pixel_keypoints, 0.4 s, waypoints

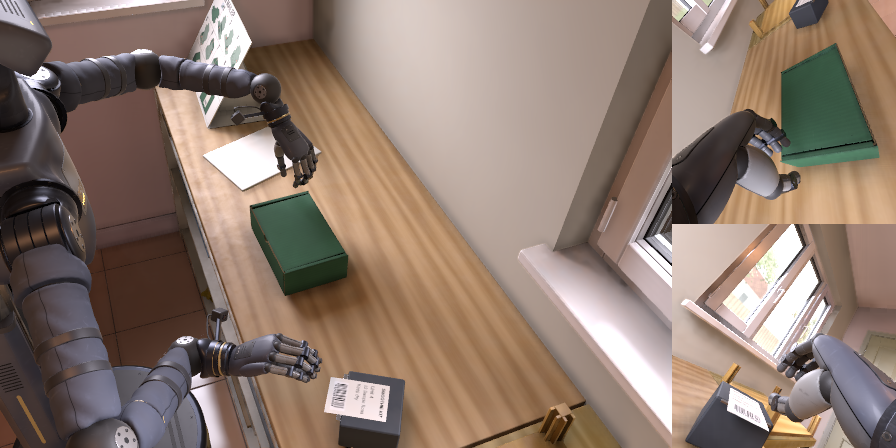R -50 259 1147, 86 45 24, 49 -58 -64, 30, tips 15 25 125, 21 69 125, 4 70 125, -12 70 121, -27 72 109. L -112 -116 1573, -5 72 69, -70 -52 49, 35, tips 15 -22 125, 21 -72 125, 4 -72 125, -12 -72 122, -28 -74 109. Base. Camera 1945, 4 -73 -69

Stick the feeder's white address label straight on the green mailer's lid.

R418697529469743527481728530t500500500i500500500m500500500r500500500l500501500 L454370500448422498460436501t500500500i500501500m500500500r500500500l500500500 B500500500
